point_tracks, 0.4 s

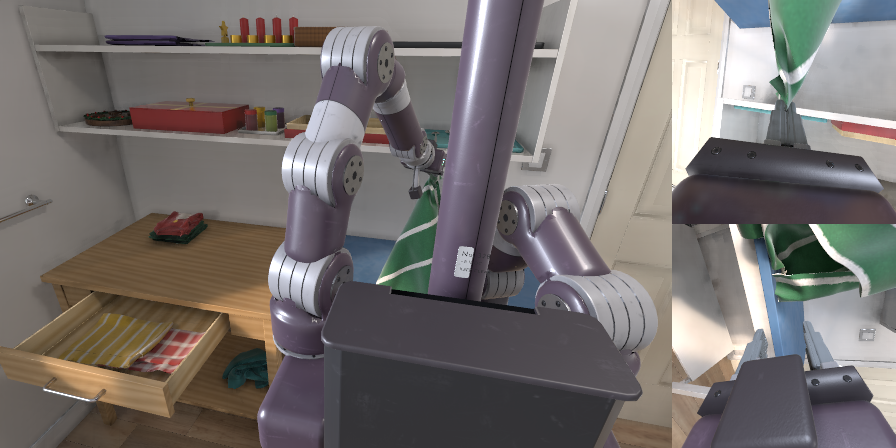R 303 316 969, 1 -19 98, 1 -98 -19, 53. L 254 -140 961, 47 13 87, -83 -27 49, 3. Base. Camera 1537, 1 -91 -42
0: (466.4, 370.6, 0.851)
1: (449.8, 356.4, 0.976)
2: (451.8, 331.0, 0.962)
10: (420.5, 155.9, 0.857)
11: (428.7, 168.3, 0.967)
12: (437.1, 170.0, 0.956)
base: (0.000, 0.000, 0.000)

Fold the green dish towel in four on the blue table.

0: (466.3, 370.5, 0.851)
1: (449.8, 356.4, 0.976)
2: (451.7, 330.9, 0.962)
10: (425.5, 151.5, 0.893)
11: (432.8, 163.6, 1.004)
12: (439.9, 165.0, 0.994)
